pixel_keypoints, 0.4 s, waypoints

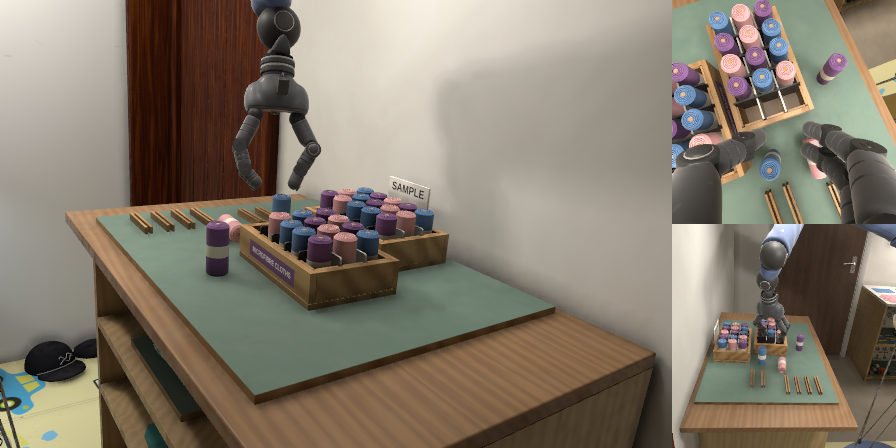R -106 -80 979, -2 100 -5, -98 -3 -18, 45, tips 0 -34 176, 15 33 178, -15 33 178. Base. Camera 339, 8 -96 -28

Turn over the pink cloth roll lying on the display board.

R393347558419439553383440535t500500500i500500500m500500500 B500500500
